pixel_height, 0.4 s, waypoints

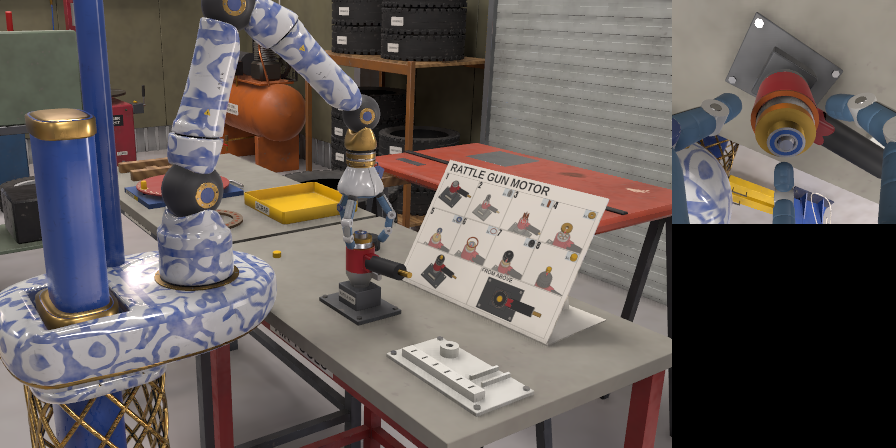R 52 478 1448, 1 100 -1, 56 -1 -83, 73, tips 0 -45 146, 38 22 146, -39 22 146. Base. Camera 637, 0 30 95, 100 0 0

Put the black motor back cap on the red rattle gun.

R354207204508457480501t500500500i500500500m500500500 B500500500
